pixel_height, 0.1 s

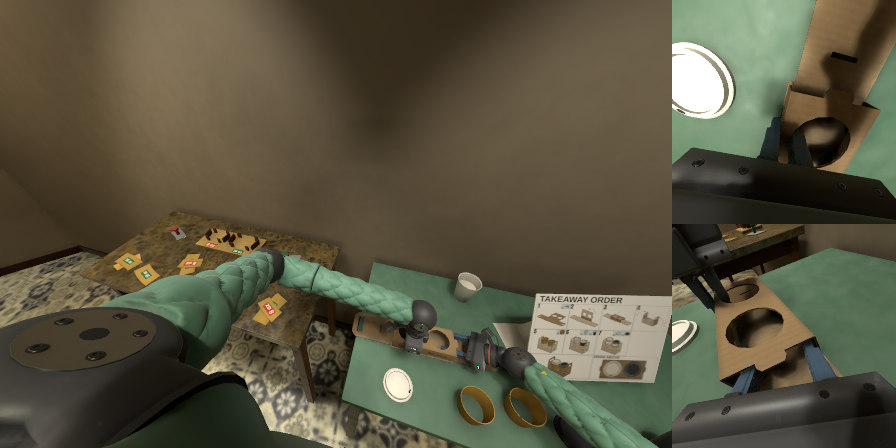R 406 858 373, -73 46 50, 57 0 82, 50. L 254 845 354, 0 100 0, 25 0 97, 12. Base. Camera 875, 0 63 78, 100 0 0

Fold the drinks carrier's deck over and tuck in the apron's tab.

R445342008499500498500 L407343028500500500495 B500500500
